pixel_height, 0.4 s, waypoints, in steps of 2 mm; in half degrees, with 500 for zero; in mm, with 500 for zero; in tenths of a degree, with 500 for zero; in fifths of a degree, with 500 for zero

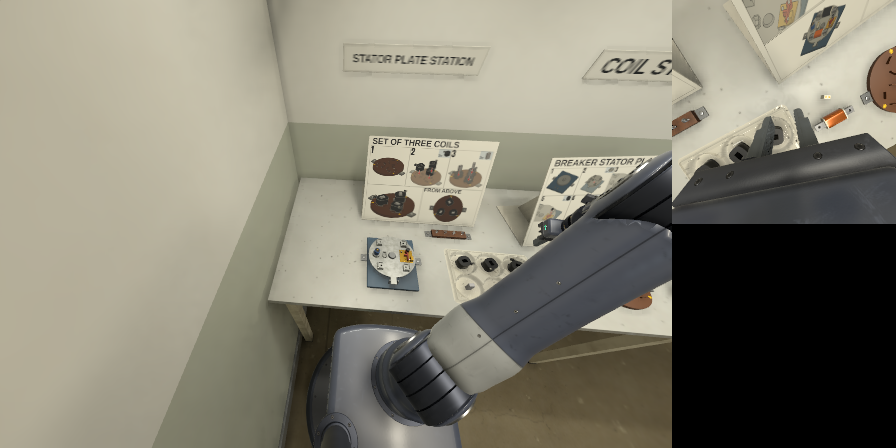R 627 569 361, 21 95 25, 94 -13 -30, 31. Base. Head 6 53. Camera 1531, 0 79 61, 100 0 0

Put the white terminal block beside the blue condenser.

R570248466512523511500 B500500500 E500500
